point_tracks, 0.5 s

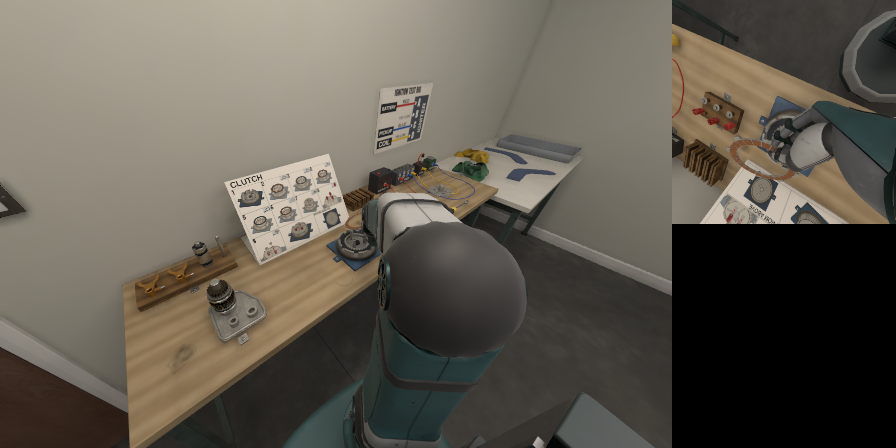R 107 5 758, -20 -32 93, 31 88 37, 0, tips 15 40 123, 27 50 125, 6 52 125. Base. Head -32 37. Camera 592, 0 -80 -60
0: (380.2, 238.2, 0.647)
1: (365.9, 222.0, 0.755)
2: (367.4, 227.1, 0.762)
3: (0.015, 0.040, 0.123)
4: (0.027, 0.050, 0.125)
5: (0.006, 0.052, 0.125)
base: (0.000, 0.000, 0.000)
head: (-0.557, 0.647)

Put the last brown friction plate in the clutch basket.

0: (374.3, 245.4, 0.628)
1: (362.3, 228.2, 0.738)
2: (363.3, 233.6, 0.744)
3: (0.019, 0.070, 0.108)
4: (0.020, 0.038, 0.118)
5: (0.004, 0.037, 0.116)
